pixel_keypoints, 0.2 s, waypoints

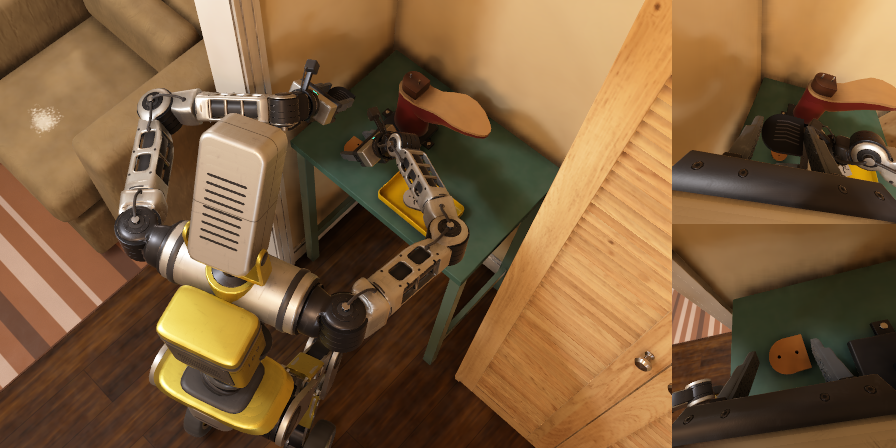R 52 -202 1909, -50 -10 86, 68 -65 32, 73. L 4 -296 1717, 54 -28 80, 75 58 -30, 56. Base. Camera 2399, -1 -45 -89

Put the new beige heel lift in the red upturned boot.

R545382500507398500531364500 L471319500511318501490296499 B500500500
